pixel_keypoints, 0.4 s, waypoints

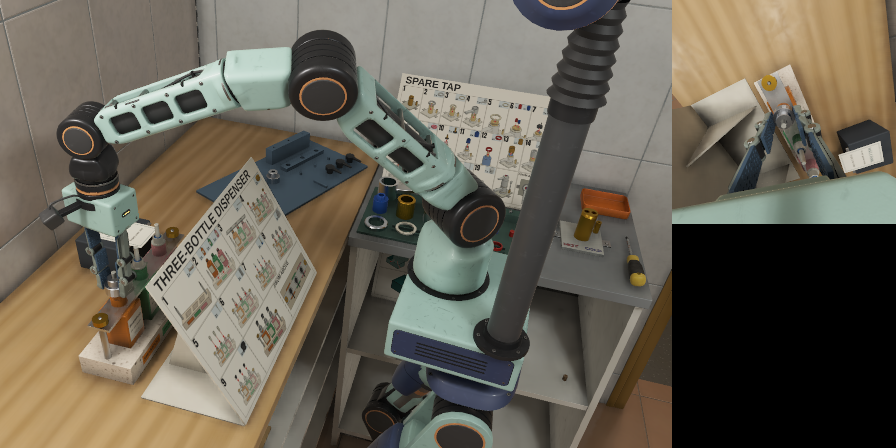R -377 94 1044, -7 82 57, -91 -29 30, 34. Base. Camera 1722, 7 -82 -57

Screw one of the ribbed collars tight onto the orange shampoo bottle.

R270500503284597497276575509 B500500500
